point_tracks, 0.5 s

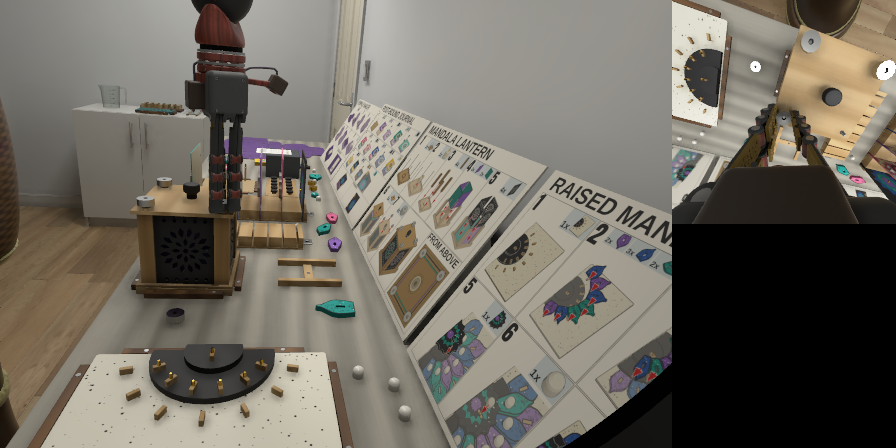R -172 -43 653, -9 94 34, -45 -34 82, 22. Base. Camera 359, 9 -94 -34
0: (220.8, 113.4, 0.612)
1: (224.5, 198.9, 0.636)
2: (217.8, 190.9, 0.670)
base: (0.000, 0.000, 0.000)

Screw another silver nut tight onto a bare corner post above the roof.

0: (220.5, 113.4, 0.612)
1: (219.5, 200.6, 0.626)
2: (221.7, 189.5, 0.679)
